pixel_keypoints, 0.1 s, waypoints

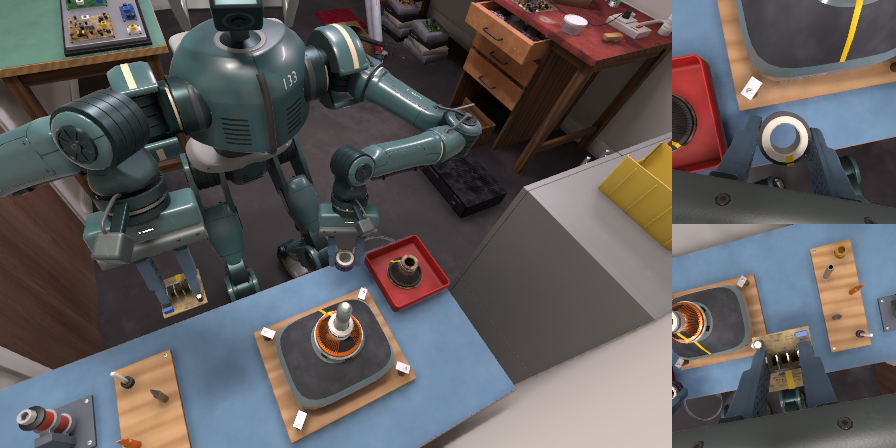R -201 81 455, 8 81 59, -90 31 -30, 27. L 18 73 741, -5 84 54, -100 -1 -8, 42. Base. Camera 763, 8 -58 -81

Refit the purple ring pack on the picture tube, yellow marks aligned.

R306475501351588491334597509 L515465422496546429522546430 B500500500
